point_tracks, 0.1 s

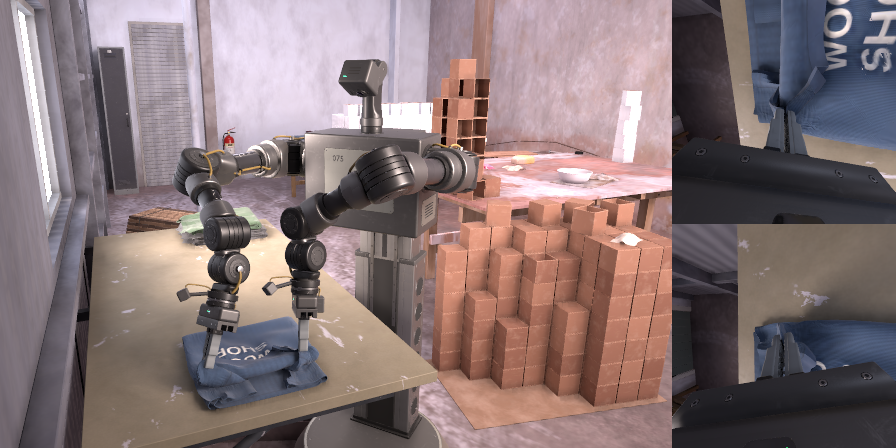R -279 299 1139, -18 97 -17, -60 3 80, 4. L -77 278 1210, -3 100 1, -17 -2 99, 3. Base. Camera 1467, 0 -96 -27
0: (218.5, 305.5, 1.160)
1: (208.6, 361.5, 1.130)
2: (204.2, 359.5, 1.149)
10: (303.3, 291.4, 1.209)
11: (301.1, 342.1, 1.222)
12: (302.1, 344.5, 1.199)
base: (0.000, 0.000, 0.000)

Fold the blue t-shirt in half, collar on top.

0: (218.9, 308.8, 1.156)
1: (209.2, 365.1, 1.126)
2: (205.2, 363.4, 1.143)
10: (304.2, 294.4, 1.205)
11: (302.1, 345.4, 1.217)
12: (303.2, 347.6, 1.197)
